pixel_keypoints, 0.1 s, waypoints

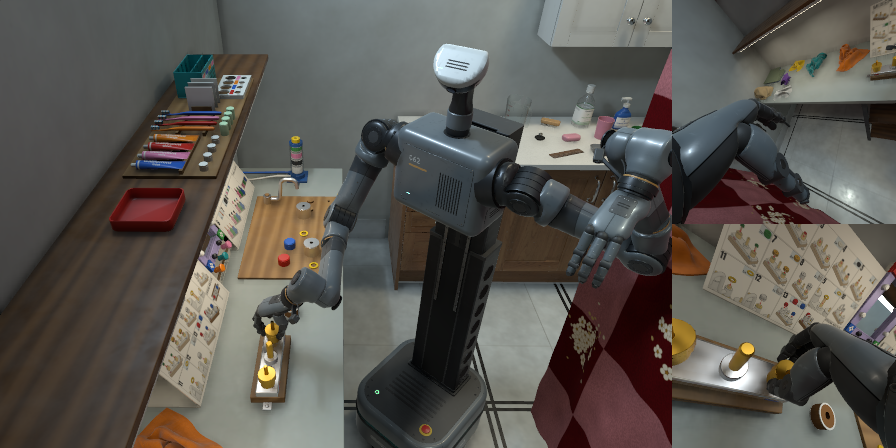R -179 303 1399, 0 81 58, -96 -17 24, 32, tips 23 24 123, 26 70 124, 6 75 125, -14 43 56. L 484 64 945, 0 80 60, 69 -43 58, 96, tips 17 13 122, 29 -106 123, 6 -107 125, -18 -107 121. Base. Camera 1158, 0 -80 -60

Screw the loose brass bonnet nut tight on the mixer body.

R433610503443658504431654502t500509498i500496499m500494498r500500500 L773469503764526502740569502 B500500500
